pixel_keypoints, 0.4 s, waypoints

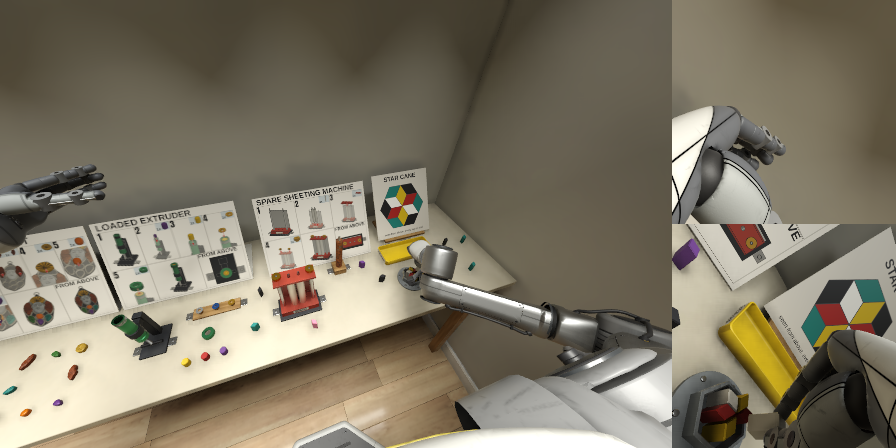R 301 144 793, 41 56 72, -29 -67 69, 1, tips 17 38 134, 17 63 135, 7 48 68, -11 46 61. L -440 -75 401, 72 -46 52, 69 39 -61, 104, tips 9 10 133, 25 -112 135, 7 -113 135, -11 -113 131. Base. Camera 730, 0 -74 -67

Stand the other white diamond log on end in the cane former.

R577540514583566518582562509t501511496i502490496m500500500r500500500 L155479498 B500500500
